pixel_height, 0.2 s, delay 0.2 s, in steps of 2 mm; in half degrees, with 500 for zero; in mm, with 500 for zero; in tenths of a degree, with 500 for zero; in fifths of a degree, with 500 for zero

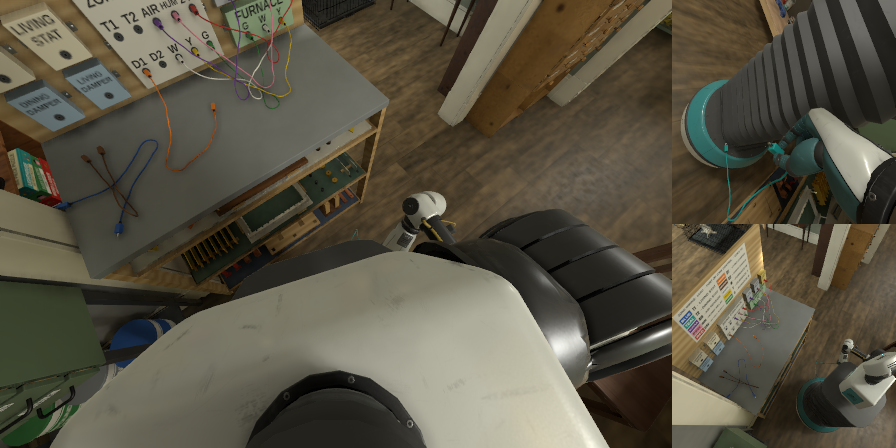R 176 753 182, -26 96 11, -38 0 -92, 1, tips 15 36 125, 16 59 126, 7 45 63, -10 43 56, -22 42 51. Base. Head -17 69. Camera 1461, 0 94 35, 100 0 0

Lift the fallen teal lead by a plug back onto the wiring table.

R389248373500500500499t502513496i502487496m500500501r500500500l500500500 B500500500 E500500
